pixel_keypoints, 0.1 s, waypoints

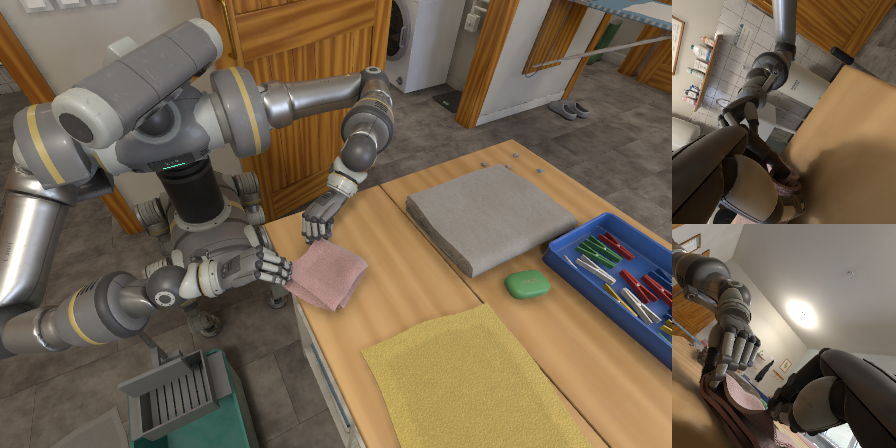R -95 82 620, 81 25 53, 55 -64 -54, 0, tips 12 38 104, 18 42 105, 3 39 106, -11 38 102, -23 40 92. L -36 38 699, 2 91 41, 81 -25 52, 10, tips 13 -23 105, 13 -55 105, 5 -36 61, -8 -34 54, -18 -33 49. Camera 563, 0 -67 -74

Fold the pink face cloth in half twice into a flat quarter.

R387542499447567498451558497t502511496i499493497m500497498r500501500l500501500 L480445500487522497477527502t500500500i500501500m500500500r500500500l499500499
